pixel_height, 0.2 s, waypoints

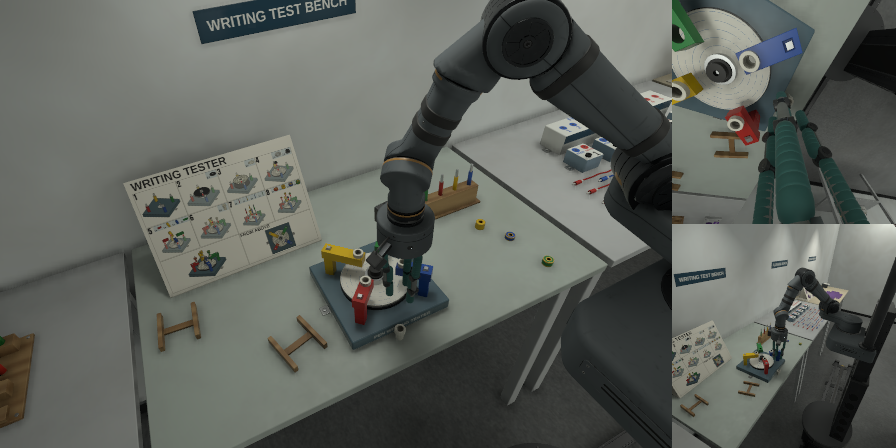R 91 656 532, 1 100 0, 100 -1 5, 35. Base. Camera 786, -4 66 75, 100 7 0

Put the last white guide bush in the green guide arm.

R399315077500516501500 B500501500
